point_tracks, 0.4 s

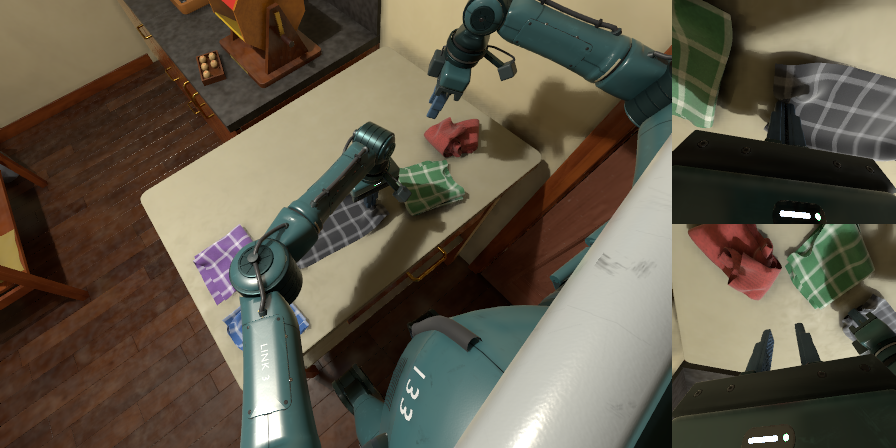R 212 -255 677, -11 39 91, -24 88 -41, 31. L 81 -55 755, 6 44 90, -88 44 -16, 2. Base. Camera 1505, -9 -43 -90
0: (459.6, 56.0, 0.568)
1: (434.6, 96.2, 0.688)
2: (431.9, 113.4, 0.667)
10: (371.0, 170.9, 0.647)
11: (364.8, 202.2, 0.753)
12: (372.7, 198.2, 0.756)
base: (0.000, 0.000, 0.000)

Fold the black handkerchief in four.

0: (459.5, 56.1, 0.568)
1: (434.5, 96.3, 0.688)
2: (431.8, 113.5, 0.667)
10: (362.6, 164.4, 0.614)
11: (360.1, 196.9, 0.721)
12: (367.6, 192.9, 0.723)
